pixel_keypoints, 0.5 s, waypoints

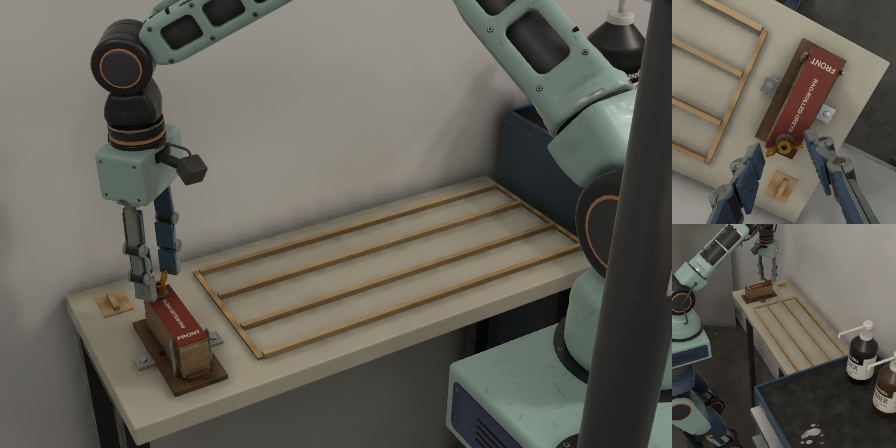R -221 58 1154, 2 85 52, -34 50 -80, 48. Base. Camera 738, -1 -86 -51

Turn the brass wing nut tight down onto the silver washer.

R309441500331553493312584507 B500500500
